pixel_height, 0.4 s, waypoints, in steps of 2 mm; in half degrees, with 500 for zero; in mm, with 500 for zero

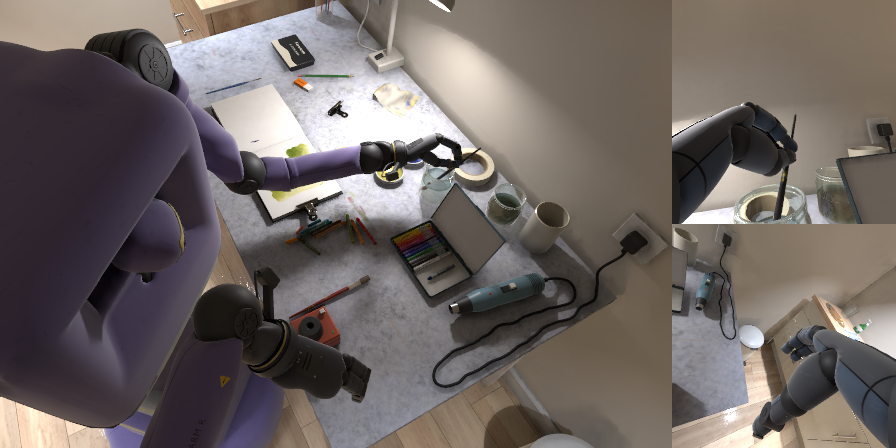R -9 627 168, 0 100 0, 96 0 -29, 83, tips 17 -11 104, 26 92 107, 7 92 107. L 286 787 698, 87 42 -27, -50 73 -47, 0, tips 18 -37 105, 26 -45 106, 7 -45 106. Camera 1681, 1 83 55, 100 -1 0

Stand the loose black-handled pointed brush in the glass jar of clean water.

R322376527500500500500 L454161446500500500538t498523501i500477501m500478501
